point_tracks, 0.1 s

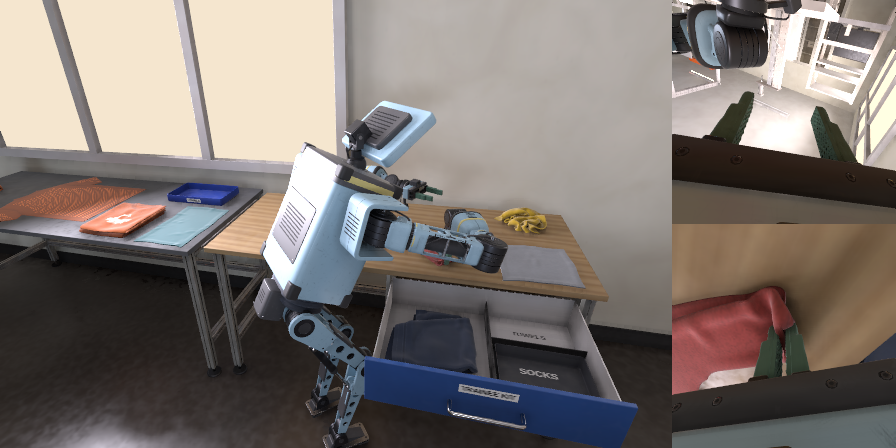R 445 149 1568, -3 83 56, 42 52 -74, 6. L 404 -117 1578, 72 28 -63, 69 -38 62, 65. Base. Camera 1031, -3 -90 -44
0: (450.3, 235.9, 1.501)
1: (442.4, 257.9, 1.578)
2: (446.5, 261.7, 1.558)
10: (409.1, 187.9, 1.654)
11: (439.3, 191.0, 1.605)
12: (428.3, 197.9, 1.552)
base: (0.000, 0.000, 0.000)

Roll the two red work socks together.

0: (450.2, 236.5, 1.502)
1: (442.3, 258.5, 1.579)
2: (446.5, 262.4, 1.559)
10: (409.1, 188.4, 1.654)
11: (439.2, 192.4, 1.604)
12: (428.1, 198.2, 1.550)
